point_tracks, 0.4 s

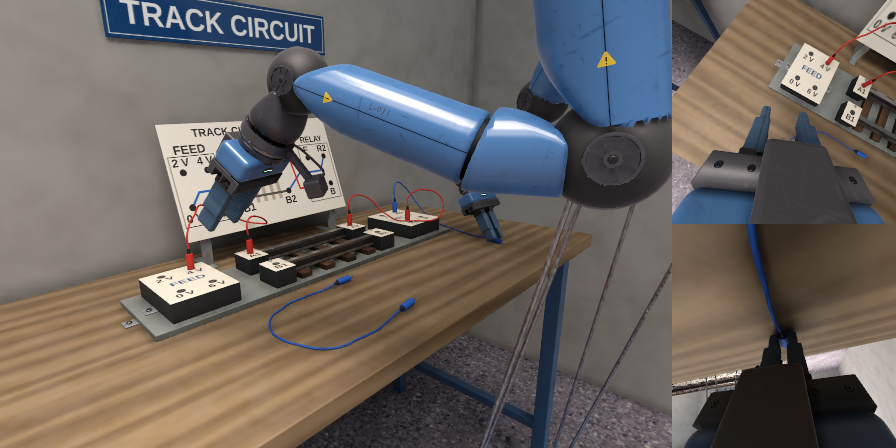R 415 30 1088, 32 91 -26, 86 -17 48, 13. L -163 -13 589, -54 68 49, 46 -25 85, 38. Base. Camera 342, -4 -97 -26
0: (474.3, 193.6, 1.119)
1: (488.4, 235.4, 1.080)
2: (497.0, 233.2, 1.096)
10: (258.4, 149.2, 0.530)
11: (234.1, 209.4, 0.614)
12: (205.6, 218.7, 0.564)
base: (0.000, 0.000, 0.000)

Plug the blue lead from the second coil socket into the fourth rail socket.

0: (474.6, 191.0, 1.117)
1: (490.2, 232.5, 1.082)
2: (495.4, 231.2, 1.091)
10: (258.2, 149.3, 0.530)
11: (234.0, 209.5, 0.614)
12: (205.4, 218.8, 0.564)
